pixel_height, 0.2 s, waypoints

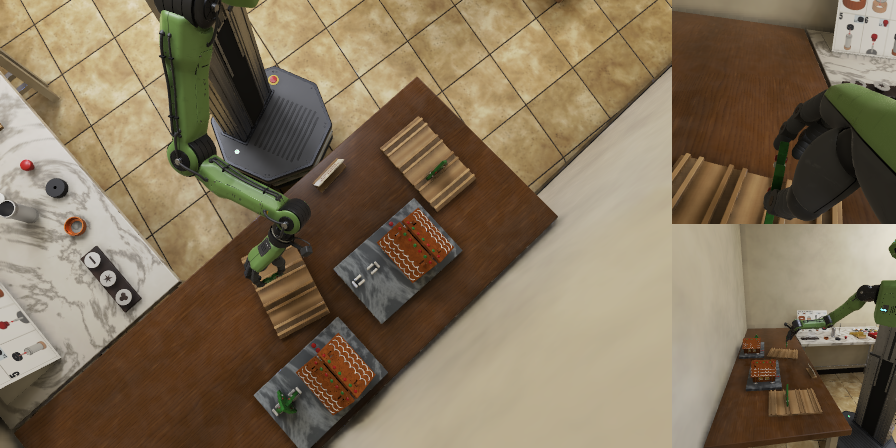R -166 1257 61, 11 91 -39, -92 -5 -38, 40, tips 14 27 125, 25 79 125, 4 83 125, -12 84 122. Base. Camera 1397, 0 99 16, 100 0 0

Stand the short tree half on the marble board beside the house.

R266285164499509501485t501507499i498494500m500500500r500500500 B500500500
